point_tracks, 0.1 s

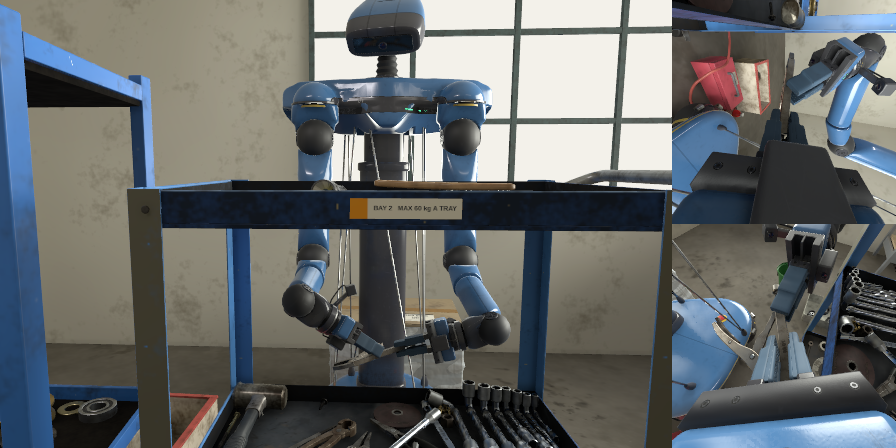R 93 299 1108, 80 56 21, 35 -15 -92, 17. L 155 300 1126, -95 25 17, -24 -97 8, 13. Camera 516, 0 -99 -12
0: (333.7, 322.8, 1.083)
1: (370.8, 348.1, 1.125)
2: (377.5, 349.5, 1.091)
10: (448.6, 336.8, 1.105)
11: (397.6, 340.5, 1.127)
12: (400.9, 353.8, 1.124)

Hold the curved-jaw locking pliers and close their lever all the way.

0: (333.7, 322.8, 1.083)
1: (369.5, 348.0, 1.132)
2: (378.8, 349.9, 1.084)
10: (448.6, 336.6, 1.105)
11: (398.2, 342.9, 1.126)
12: (400.3, 351.0, 1.125)
